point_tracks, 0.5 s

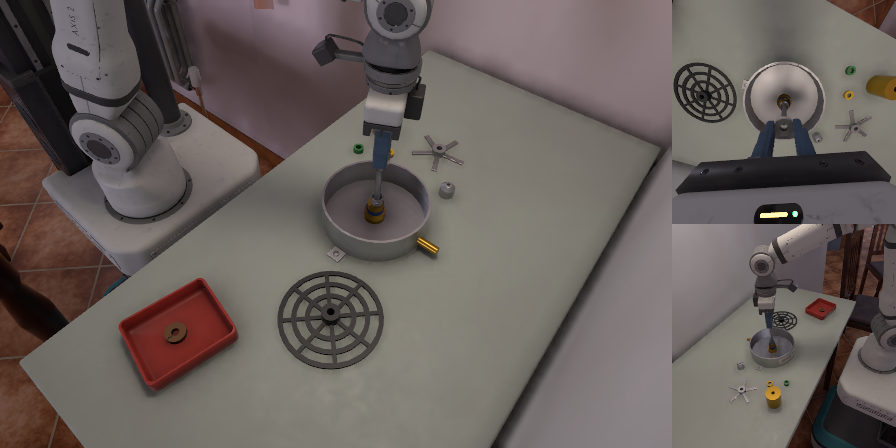R 67 -105 657, -1 62 78, 22 -76 61, 25. Camera 604, 1 -62 -79
0: (389.7, 80.0, 0.563)
1: (378.5, 162.0, 0.643)
2: (383.4, 141.4, 0.671)

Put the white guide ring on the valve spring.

0: (388.7, 88.1, 0.572)
1: (378.2, 166.1, 0.654)
2: (382.3, 149.1, 0.677)
